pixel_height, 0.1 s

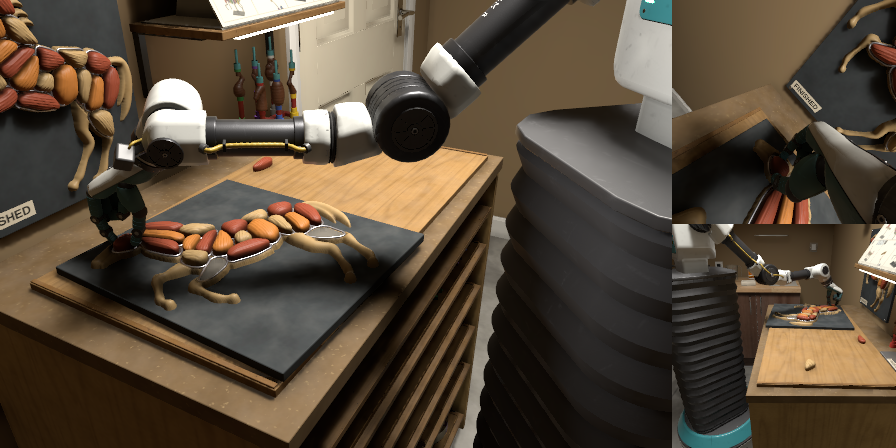R -327 417 740, 0 100 0, -98 0 21, 11, tips 15 29 124, 16 66 125, 7 44 68, -9 40 60, -21 40 54. Base. Camera 471, -1 47 88, 100 1 0

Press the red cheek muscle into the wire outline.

R122232060500500500489t501507499i501494499m500500498r500501499l500501499 B500500500
